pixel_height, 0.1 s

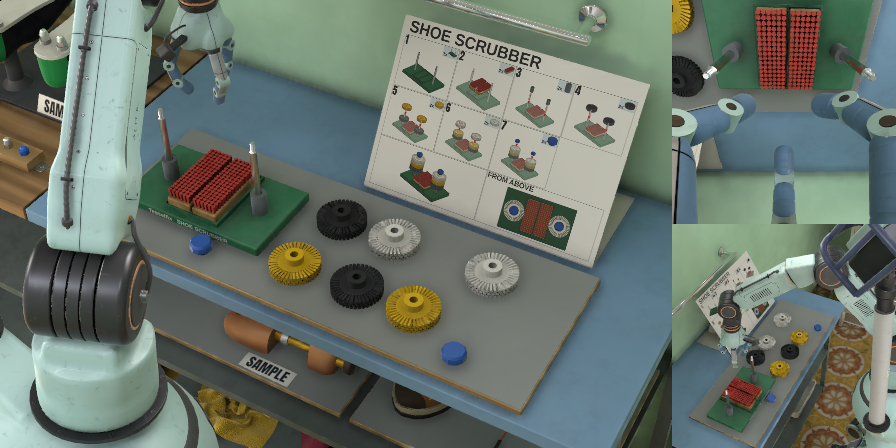R -237 1023 1443, -1 100 1, -49 -1 87, 49, tips 0 -33 147, 28 16 146, -28 16 147. Base. Camera 1274, -3 68 74, 100 4 0

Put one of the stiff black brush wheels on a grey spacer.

R240096240500501499501t500499500i501501500m499500500 B500500500
